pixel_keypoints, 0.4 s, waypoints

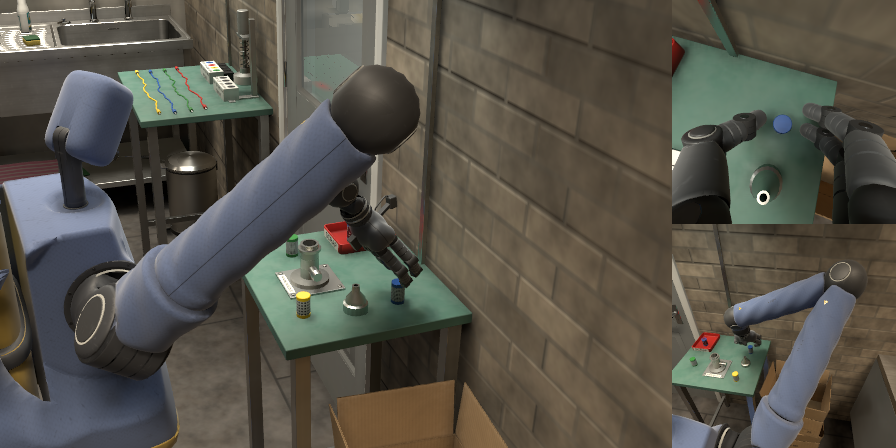R 133 95 1709, 48 63 61, 53 34 -77, 46, tips 0 -35 176, 15 33 178, -15 34 178. Camera 1789, 1 -90 -43

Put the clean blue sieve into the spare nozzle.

R532536509550579507566595510t500500500i500500500m500501500
